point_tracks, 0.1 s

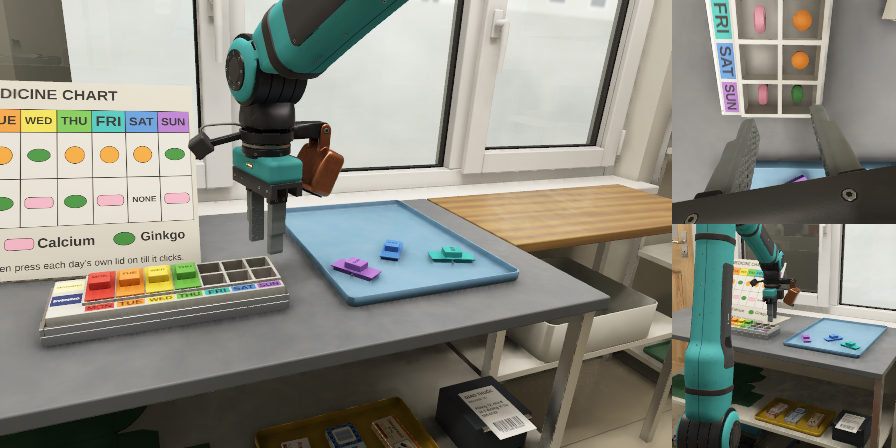R -99 20 674, -6 94 34, -59 -30 75, 44. Camera 331, 5 -94 -34
0: (265.3, 152.3, 0.633)
1: (275.9, 245.0, 0.650)
2: (253.9, 230.1, 0.698)

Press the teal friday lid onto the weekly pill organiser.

0: (328.4, 150.3, 0.668)
1: (342.2, 236.6, 0.691)
2: (308.1, 225.8, 0.727)
